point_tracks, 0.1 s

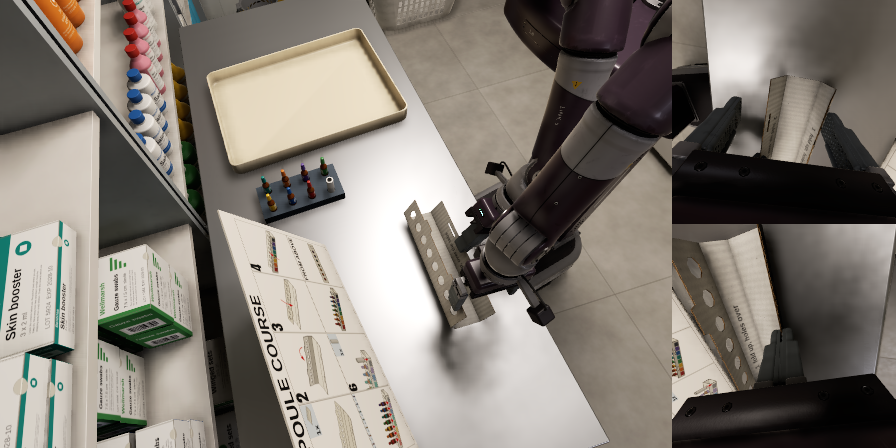R 257 39 817, -39 55 74, 89 0 47, 0. L 261 124 727, 8 49 87, -96 26 -6, 94. Base. Camera 794, -9 -48 -87
0: (504.5, 207.9, 0.728)
1: (459.3, 242.8, 0.812)
2: (466.8, 242.5, 0.821)
10: (499.6, 265.6, 0.623)
11: (451.2, 301.2, 0.724)
12: (511.2, 283.8, 0.731)
base: (0.000, 0.000, 0.000)

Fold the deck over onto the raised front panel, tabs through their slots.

0: (502.6, 207.8, 0.727)
1: (458.7, 242.8, 0.813)
2: (466.3, 242.5, 0.822)
10: (511.1, 265.4, 0.636)
11: (462.5, 300.0, 0.737)
12: (521.6, 282.6, 0.743)
